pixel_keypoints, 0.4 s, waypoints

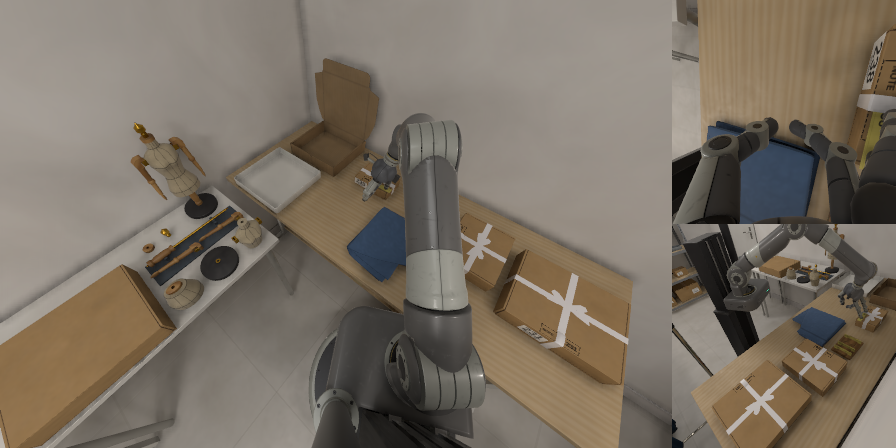R 140 -125 969, -37 62 69, 54 -46 71, 14, tips 0 -20 176, 30 124 157, 0 17 178, -30 125 156. Base. Camera 836, 0 -55 -83

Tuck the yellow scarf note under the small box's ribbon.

R542422508523453508527448508t500500500i500500500m500500500r500499501 B500500500
